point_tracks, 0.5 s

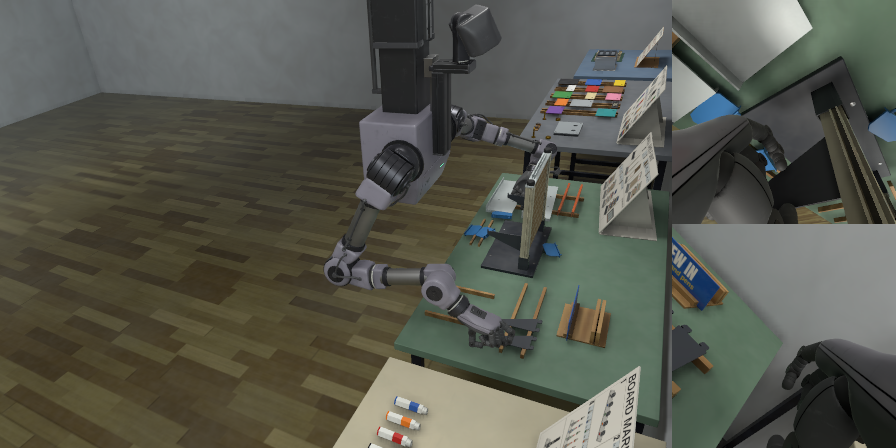R 419 332 1390, 27 93 26, 86 -11 -50, 29, tips 15 16 109, 24 77 109, 5 44 74, -11 40 66, -27 37 60. L 721 -88 2009, -50 50 -71, 17 -74 -65, 20, tips 15 -22 108, 23 -70 109, 5 -44 67, -12 -41 60, -27 -39 55. Base. Camera 1095, -10 -87 -49
0: (483.0, 307.6, 1.359)
1: (482.7, 347.3, 1.402)
2: (501.4, 347.4, 1.378)
3: (0.015, 0.016, 0.109)
4: (0.024, 0.077, 0.109)
5: (0.005, 0.044, 0.074)
6: (-0.011, 0.040, 0.066)
7: (-0.027, 0.037, 0.060)
10: (529.2, 186.3, 2.094)
11: (524.1, 196.2, 1.996)
12: (519.9, 204.2, 2.022)
13: (0.015, -0.022, 0.108)
14: (0.023, -0.070, 0.109)
15: (0.005, -0.044, 0.067)
16: (-0.012, -0.041, 0.060)
17: (-0.027, -0.039, 0.055)
base: (0.000, 0.000, 0.000)

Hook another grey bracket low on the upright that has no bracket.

0: (483.2, 307.7, 1.359)
1: (482.9, 347.4, 1.402)
2: (501.4, 347.5, 1.378)
4: (0.024, 0.076, 0.110)
6: (-0.012, 0.040, 0.066)
7: (-0.027, 0.037, 0.059)
10: (529.2, 187.3, 2.096)
11: (523.2, 198.8, 2.003)
12: (520.5, 203.9, 2.019)
13: (0.016, -0.025, 0.107)
14: (0.023, -0.066, 0.108)
17: (-0.027, -0.039, 0.054)
